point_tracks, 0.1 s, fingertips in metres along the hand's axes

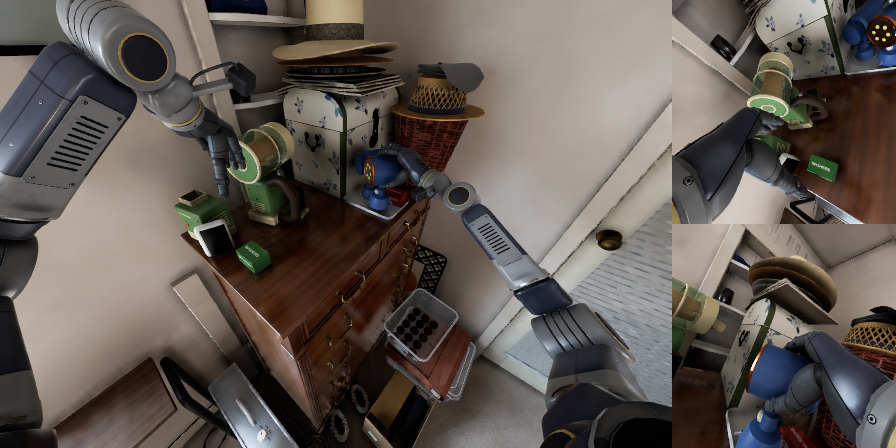R 138 -159 658, -56 2 82, -15 -99 -8, 79, tips 14 1 125, 21 95 126, 4 96 125, -12 95 122, -28 94 107. L -204 -94 442, 2 77 63, 9 63 -77, 96, tips 15 12 123, 21 -106 124, 4 -106 125, -13 -107 122, -28 -104 102. Camera 448, -2 -78 -62
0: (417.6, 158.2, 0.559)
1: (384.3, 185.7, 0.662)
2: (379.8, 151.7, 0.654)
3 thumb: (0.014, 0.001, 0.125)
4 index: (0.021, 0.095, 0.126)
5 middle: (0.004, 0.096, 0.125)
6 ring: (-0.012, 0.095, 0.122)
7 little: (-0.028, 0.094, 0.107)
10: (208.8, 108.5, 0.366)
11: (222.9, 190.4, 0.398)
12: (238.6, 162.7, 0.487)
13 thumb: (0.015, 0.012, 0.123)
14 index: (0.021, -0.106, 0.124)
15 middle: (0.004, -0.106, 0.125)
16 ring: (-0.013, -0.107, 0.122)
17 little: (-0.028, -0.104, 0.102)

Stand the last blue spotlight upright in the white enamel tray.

0: (421.8, 161.0, 0.569)
1: (388.9, 184.5, 0.674)
2: (385.9, 156.2, 0.667)
3 thumb: (0.014, 0.034, 0.122)
4 index: (0.020, 0.081, 0.128)
5 middle: (0.005, 0.087, 0.125)
6 ring: (-0.012, 0.089, 0.122)
10: (208.1, 108.5, 0.366)
11: (222.4, 190.4, 0.398)
12: (238.2, 162.7, 0.487)
